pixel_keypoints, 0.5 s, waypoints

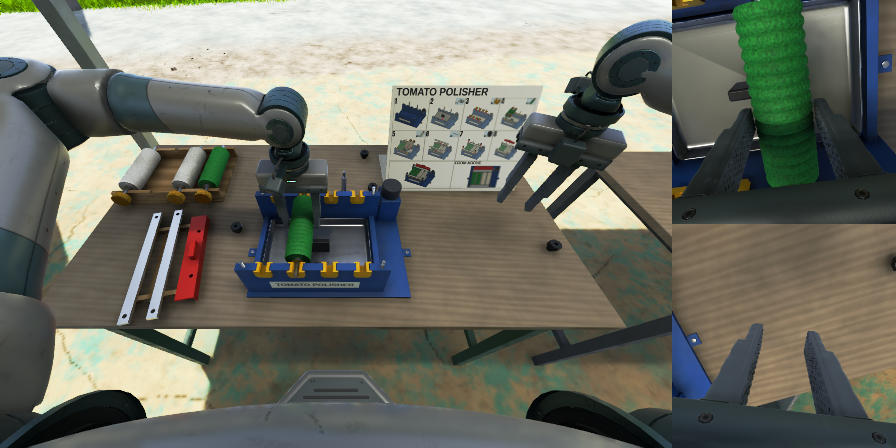R 378 -51 519, 0 61 79, 89 37 -28, 42. L -81 -4 585, 0 61 79, -100 0 0, 60. Base. Head 0 52. Camera 567, 0 -61 -79

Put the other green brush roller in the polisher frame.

R718390500 L450402415 B500500500 E501500
